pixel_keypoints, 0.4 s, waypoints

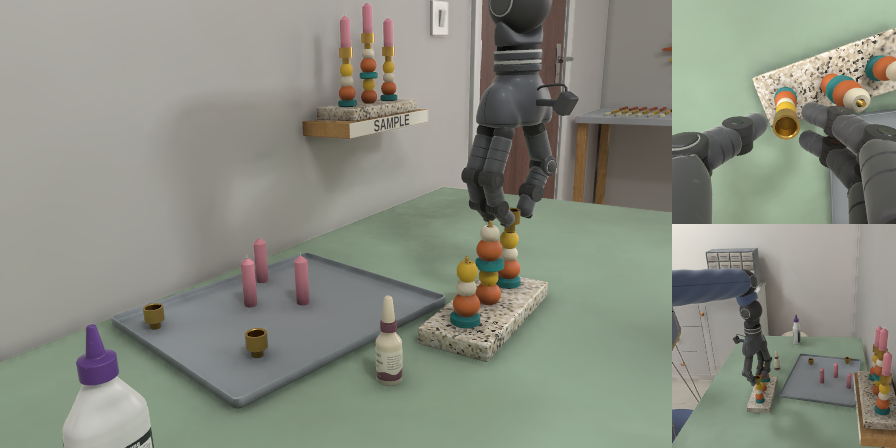R 241 -25 808, 4 96 27, -85 18 -50, 32, tips 0 -28 177, 15 26 178, -15 27 178. Base. Camera 343, -4 -96 -27

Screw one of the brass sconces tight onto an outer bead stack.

R676341502671465518673479485t500500500i500500500m500500500 B500500500
